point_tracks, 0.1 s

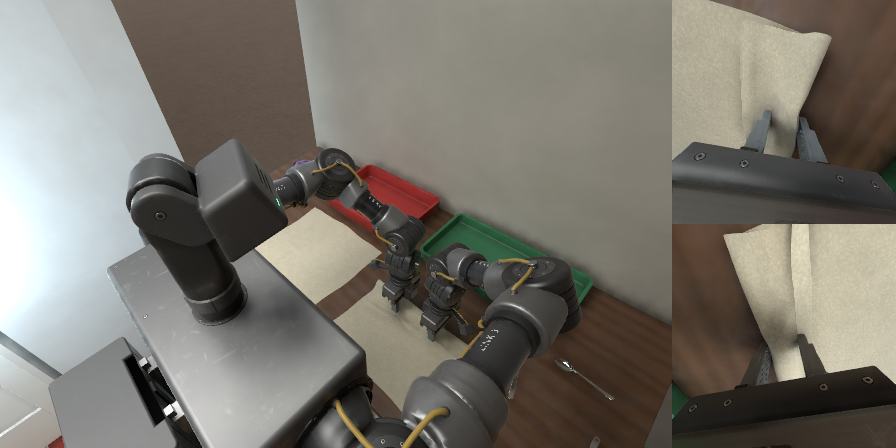R 280 298 988, 10 72 68, -73 52 -45, 37. L 192 237 1063, 9 72 69, 73 -51 45, 35. Base. Camera 1755, -9 -72 -68
0: (440.6, 305.8, 0.905)
1: (442.1, 323.5, 1.000)
2: (429.6, 337.0, 0.975)
10: (400.7, 277.7, 0.980)
11: (405.1, 296.9, 1.075)
12: (393.1, 308.2, 1.050)
base: (0.000, 0.000, 0.000)

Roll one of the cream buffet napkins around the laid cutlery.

10: (400.6, 277.8, 0.980)
11: (405.1, 296.9, 1.075)
12: (393.1, 308.2, 1.050)
